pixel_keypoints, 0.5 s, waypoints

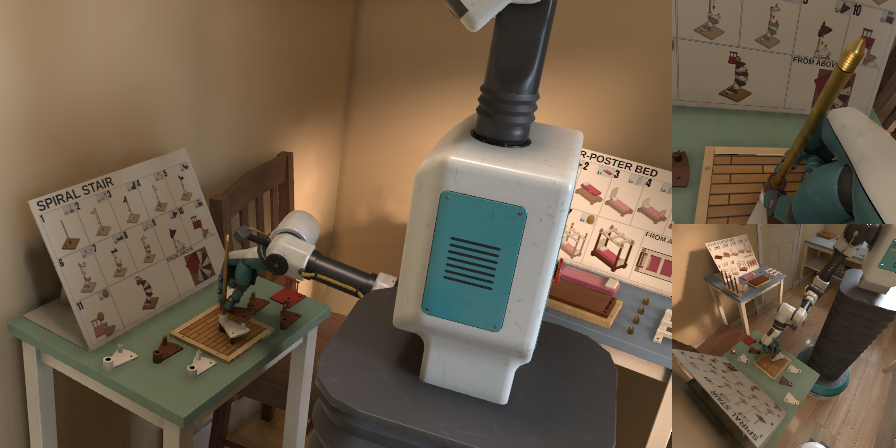R -216 150 1512, -39 90 20, -55 -40 73, 4, tips 15 33 124, 16 60 125, 7 44 67, -10 42 59, -22 41 53. Base. Camera 872, 10 -90 -42

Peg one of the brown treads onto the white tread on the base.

R412536501392619503388612500t500505499i500495499m500500501r500500500l500500501 B500500500
